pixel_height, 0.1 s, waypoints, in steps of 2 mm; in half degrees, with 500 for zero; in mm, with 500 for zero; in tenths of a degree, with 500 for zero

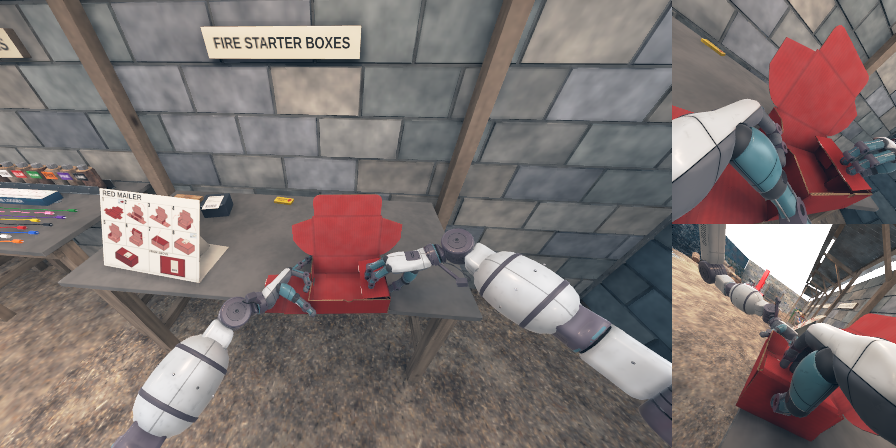R 147 596 441, -42 91 1, -91 -42 1, 51, tips 21 24 154, 30 94 155, 6 96 153. L -70 628 459, 95 30 4, 3 4 -100, 119, tips 24 37 141, 28 -37 114, 6 -190 126. Base. Camera 1457, 0 62 79, 100 0 0

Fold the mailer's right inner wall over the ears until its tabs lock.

R380286425498500497496t500502500i500499500m500497501 L318285413500500500500t500502499i500500496m500500500 B500500501
